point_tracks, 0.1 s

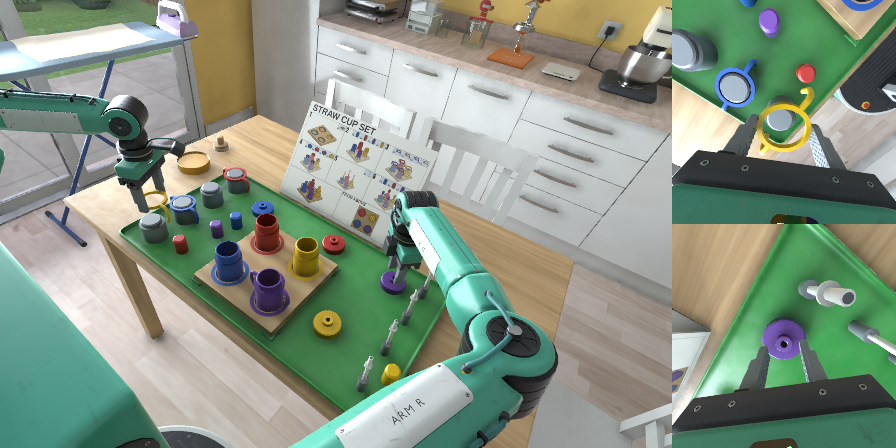R 148 119 882, -10 73 67, 16 68 -72, 40. L -446 -63 863, -9 74 67, -15 66 -74, 67. Base. Camera 721, 10 -73 -67
0: (405.7, 236.7, 0.802)
1: (391.4, 261.9, 0.904)
2: (398.1, 280.6, 0.861)
10: (137.2, 154.1, 0.782)
11: (141.3, 208.1, 0.830)
12: (160.3, 186.6, 0.895)
base: (0.000, 0.000, 0.000)

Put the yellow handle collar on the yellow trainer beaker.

0: (406.1, 237.0, 0.803)
1: (391.7, 262.1, 0.905)
2: (398.4, 280.8, 0.862)
10: (156.1, 150.8, 0.764)
11: (160.5, 204.2, 0.818)
12: (175.5, 186.2, 0.871)
